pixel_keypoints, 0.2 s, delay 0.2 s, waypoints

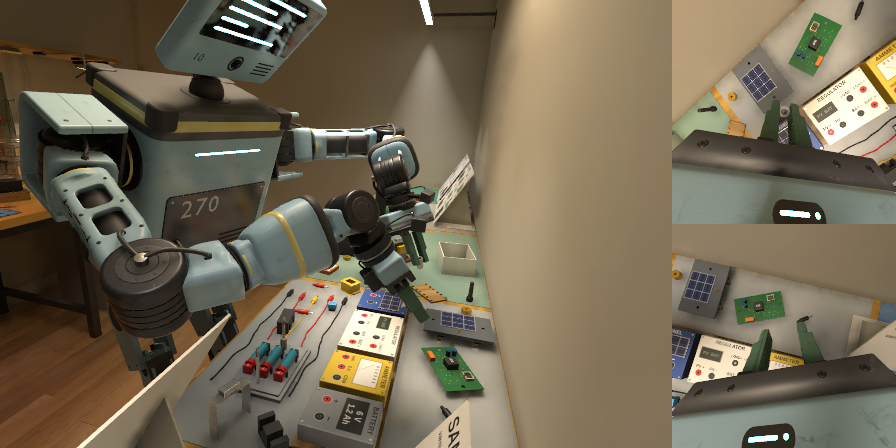R 141 149 668, 56 80 22, 14 17 -98, 36. L 192 80 877, 31 95 2, -90 30 -32, 13. Base. Camera 505, 5 -96 -29

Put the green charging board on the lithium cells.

R570584580597639585610662593 L566476500578553502586549498 B499500500
